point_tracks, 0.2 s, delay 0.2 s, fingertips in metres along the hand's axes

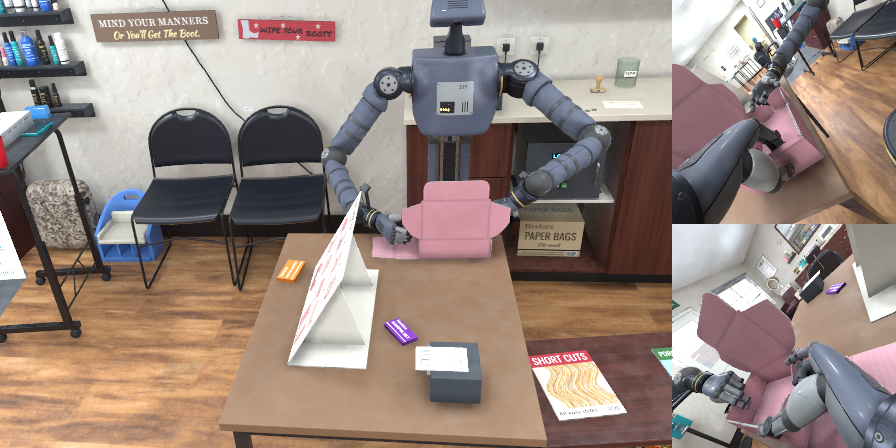R 257 9 1889, 100 3 -4, -5 52 -85, 64, tips 18 -9 123, 15 97 126, 6 43 75, -10 40 67, -22 39 60. L 466 26 1888, -12 86 50, 99 15 -1, 4, tips 15 -36 123, 22 -55 123, 7 -56 123, -10 -44 57, -22 -42 51. Base. Camera 1828, -6 -87 -49
0: (379.1, 224.7, 1.894)
1: (417.0, 218.8, 1.925)
2: (418.7, 233.1, 1.853)
3 thumb: (0.018, -0.009, 0.123)
4 index: (0.015, 0.097, 0.126)
5 middle: (0.006, 0.043, 0.075)
6 ring: (-0.010, 0.040, 0.067)
7 little: (-0.022, 0.039, 0.060)
10: (494.9, 197.5, 1.828)
11: (489.0, 232.0, 1.888)
12: (481.3, 230.9, 1.888)
13 thumb: (0.015, -0.036, 0.123)
14 index: (0.022, -0.055, 0.123)
15 middle: (0.007, -0.056, 0.123)
16 ring: (-0.010, -0.044, 0.057)
17 little: (-0.022, -0.042, 0.051)
base: (0.000, 0.000, 0.000)

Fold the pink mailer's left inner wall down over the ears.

0: (378.8, 226.9, 1.898)
1: (416.7, 221.4, 1.928)
2: (418.3, 235.6, 1.858)
3 thumb: (0.005, -0.006, 0.122)
4 index: (0.011, 0.100, 0.124)
7 little: (-0.021, 0.039, 0.060)
10: (494.5, 202.0, 1.834)
11: (487.7, 236.1, 1.895)
12: (481.3, 235.2, 1.895)
13 thumb: (0.020, -0.069, 0.106)
14 index: (0.021, -0.043, 0.118)
15 middle: (0.005, -0.045, 0.118)
16 ring: (-0.010, -0.043, 0.056)
